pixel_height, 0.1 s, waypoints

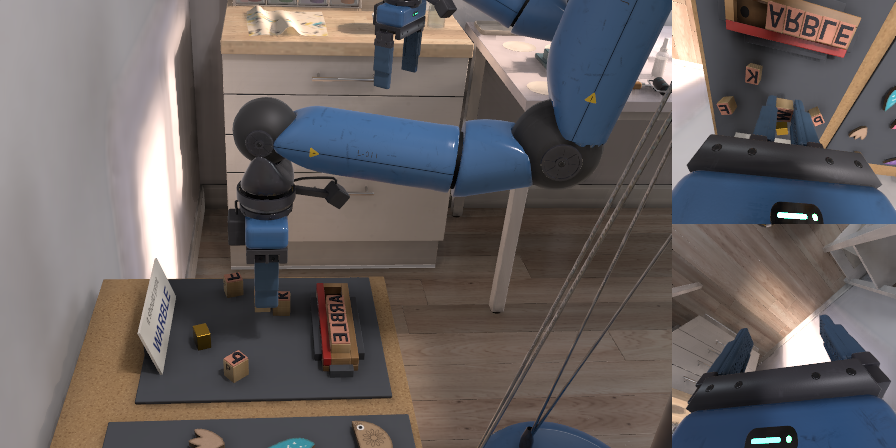R 126 450 1260, 0 100 0, -52 0 -85, 94. L -65 575 774, 0 100 0, 10 0 -100, 23. Base. Camera 651, 2 52 85, 100 -4 0

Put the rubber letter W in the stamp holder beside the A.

R396071201 L294279075500429500477 B500500500
